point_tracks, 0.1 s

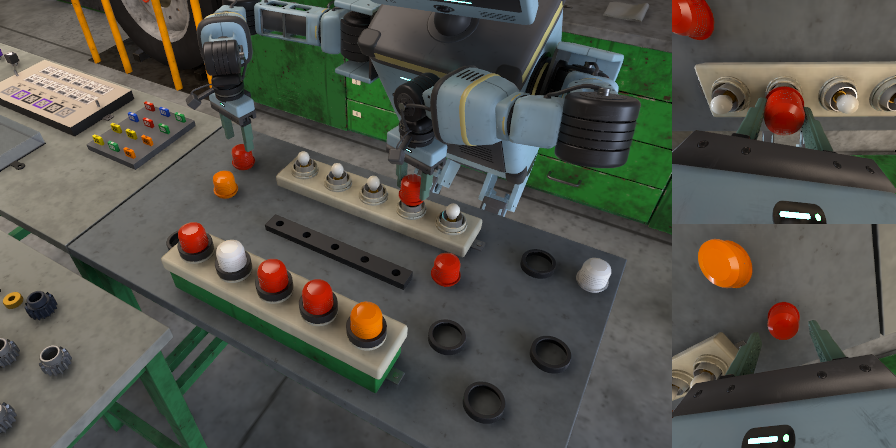R -230 -201 1287, 4 72 69, -70 -47 54, 66. L 157 -75 1105, 4 72 69, -70 -47 53, 48. Base. Camera 816, -4 -72 -70
0: (229.0, 93.6, 1.204)
1: (249.2, 145.6, 1.264)
2: (227.3, 131.5, 1.310)
10: (415.8, 137.4, 1.022)
11: (399.3, 178.9, 1.123)
12: (425.3, 193.6, 1.087)
base: (0.000, 0.000, 0.000)

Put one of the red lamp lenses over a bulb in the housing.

0: (229.0, 93.6, 1.203)
1: (249.2, 145.6, 1.263)
2: (227.3, 131.5, 1.310)
10: (415.2, 138.3, 1.023)
11: (399.5, 180.1, 1.123)
12: (424.0, 193.9, 1.089)
